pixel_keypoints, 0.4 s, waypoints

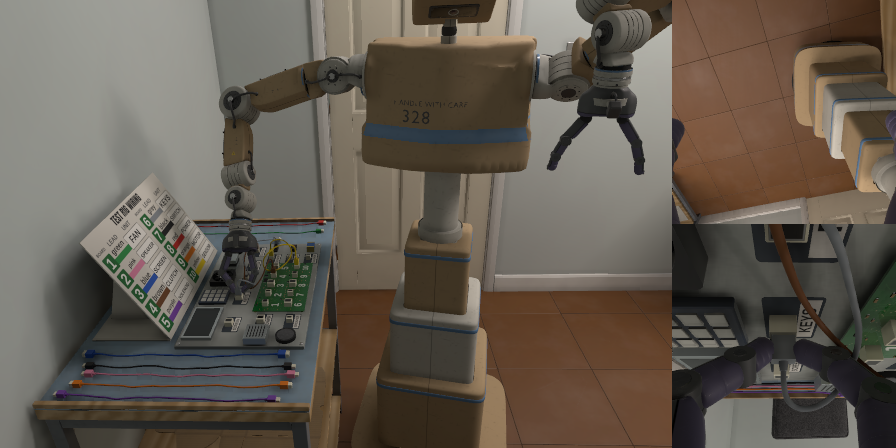R -251 165 1341, 2 97 -23, 99 -4 -10, 9, tips 0 -13 145, 0 12 146. L 482 -109 965, 5 89 45, -96 -8 26, 126, tips 0 75 146, 0 -74 147. Base. Camera 772, -5 -89 -45

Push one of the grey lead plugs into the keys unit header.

R404526500393595501412593499t500491501i500512501 L768315500715408500800414500 B500500500
